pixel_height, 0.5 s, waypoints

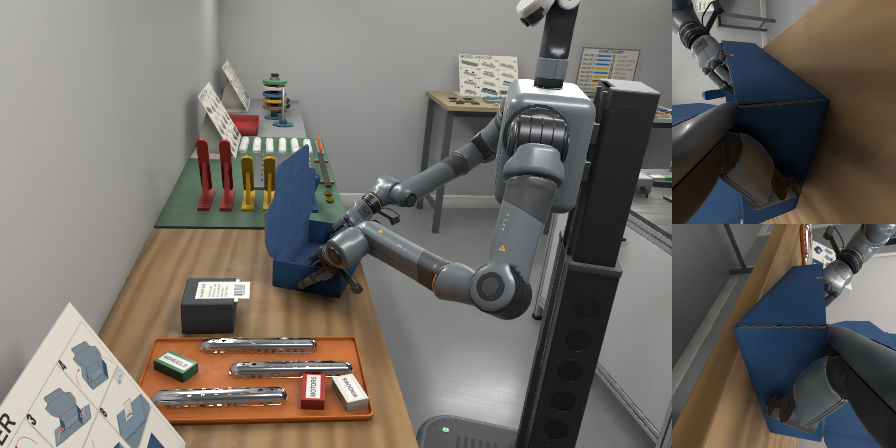R 31 664 1532, -73 68 9, -21 -10 -97, 5, tips 19 25 124, 24 46 119, 6 48 115, -13 48 113. L -38 670 1279, -69 70 20, -33 -6 -94, 5, tips 16 -23 124, 24 -45 116, 6 -45 112, -13 -44 109. Base. Camera 693, 2 37 93, 100 -5 0

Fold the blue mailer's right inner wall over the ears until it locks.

R334241024495503481495t500520495i499491495m500495497r501492494 L305282018500500499495t502490498i500503498m500502499r500501499 B500500499
